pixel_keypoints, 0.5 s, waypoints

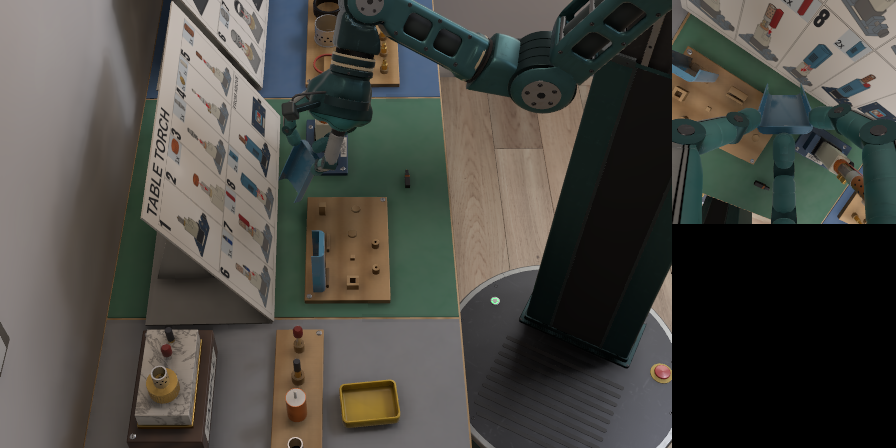R -29 -110 1387, -32 56 76, -8 -82 57, 28, tips 0 -32 152, 29 17 152, 0 0 139. Base. Camera 1209, -1 -60 -80

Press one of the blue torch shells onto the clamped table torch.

R531296520478366516467338496t500527489i466482482m499500501 B500500500
